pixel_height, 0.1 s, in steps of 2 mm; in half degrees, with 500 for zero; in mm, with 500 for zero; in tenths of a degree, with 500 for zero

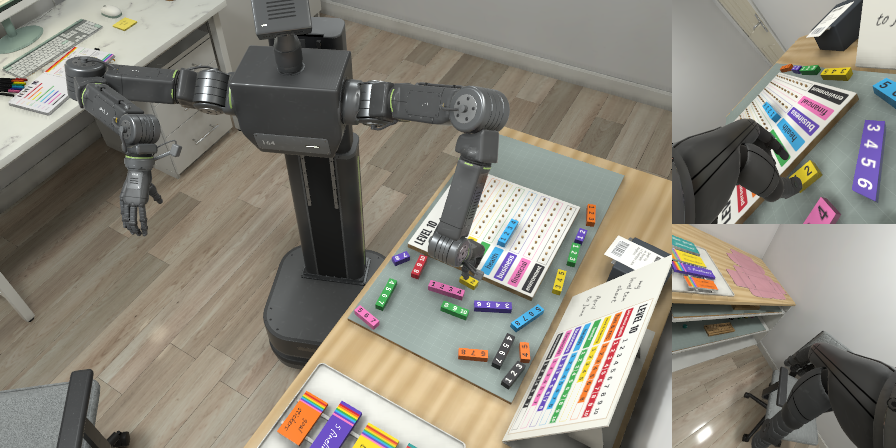R -505 1016 958, 0 100 0, -21 0 -98, 81, tips 13 -10 103, 18 89 104, 3 90 105, -11 90 102, -24 88 86. L 237 1212 906, 0 100 0, -65 1 -76, 15, tips 13 -20 105, 13 -59 105, 6 -36 62, -9 -34 55, -18 -33 50. Base. Camera 2099, -6 75 66, 100 8 0

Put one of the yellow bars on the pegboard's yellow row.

R150215542t500500500 L470276431499500500501t500500500i500500500m500500500r500500500l500500500
